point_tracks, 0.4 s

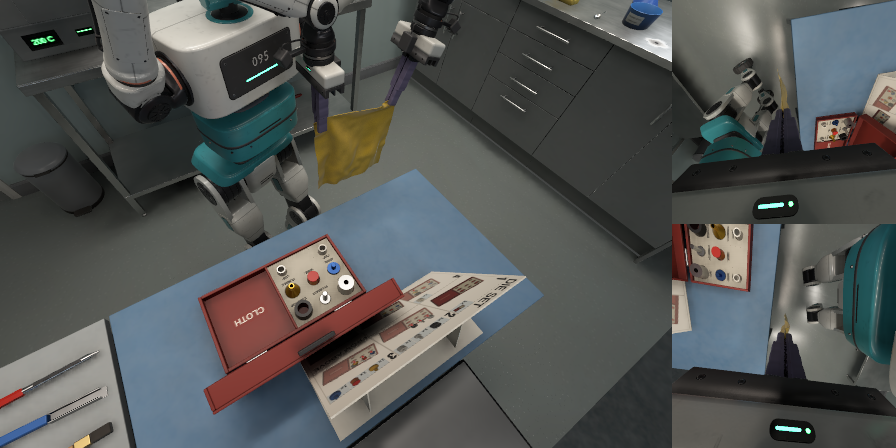R -38 -243 760, -2 55 83, -52 -71 47, 2. L 150 -336 828, -31 67 68, 52 72 -47, 2. Base. Camera 783, 2 -55 -83
0: (318.4, 78.8, 0.660)
1: (322.0, 127.2, 0.755)
2: (317.6, 122.2, 0.765)
10: (411.9, 51.8, 0.746)
11: (393.1, 100.5, 0.823)
12: (388.2, 96.2, 0.833)
base: (0.000, 0.000, 0.000)

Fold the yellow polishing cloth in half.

0: (322.0, 109.6, 0.711)
1: (324.7, 151.1, 0.806)
2: (320.9, 146.5, 0.815)
10: (411.4, 81.4, 0.791)
11: (393.6, 124.8, 0.868)
12: (389.2, 120.8, 0.877)
